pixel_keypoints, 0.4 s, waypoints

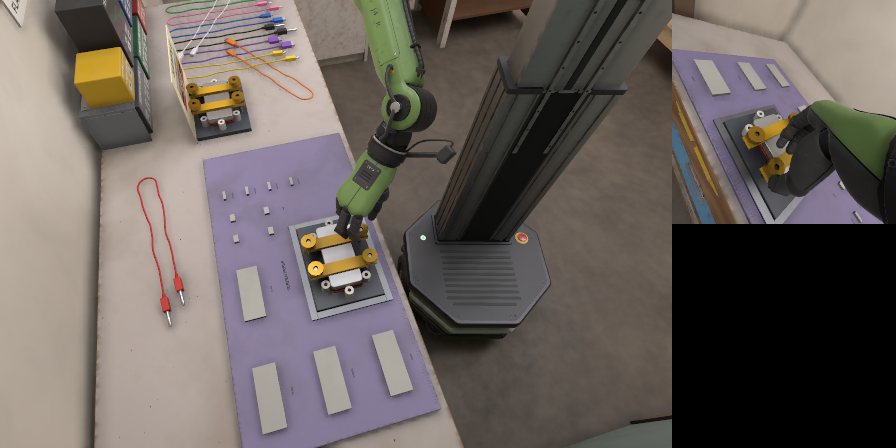R 48 0 739, -1 51 86, -69 62 -37, 37, tips 15 21 125, 24 73 125, 7 73 125, -10 40 66. Base. Camera 728, 1 -51 -86

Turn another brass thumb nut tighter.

R529441509530478514520519502t500500500i500500500m500500500r500500499 B500500500
